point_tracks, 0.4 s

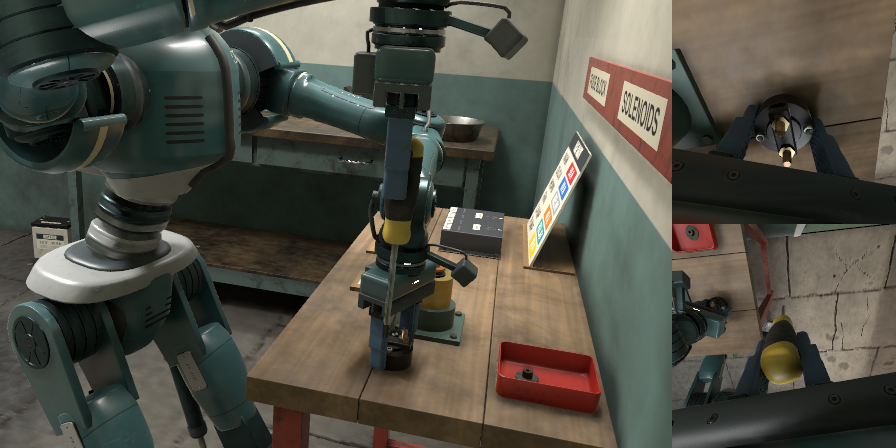R 56 -40 599, -6 95 31, -13 30 -95, 29. L 75 169 863, -6 95 30, -63 19 -75, 55. Base. Camera 428, 6 -95 -30
0: (406.7, 45.7, 0.562)
1: (395.9, 173.6, 0.622)
2: (393.9, 186.0, 0.576)
10: (399.4, 265.8, 0.827)
11: (374.7, 359.4, 0.835)
12: (406.4, 340.2, 0.892)
base: (0.000, 0.000, 0.000)

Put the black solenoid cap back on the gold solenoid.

0: (406.7, 44.9, 0.562)
1: (395.4, 176.4, 0.608)
2: (394.6, 181.5, 0.589)
10: (404.6, 214.9, 0.807)
11: (381.6, 310.2, 0.819)
12: (409.4, 295.9, 0.867)
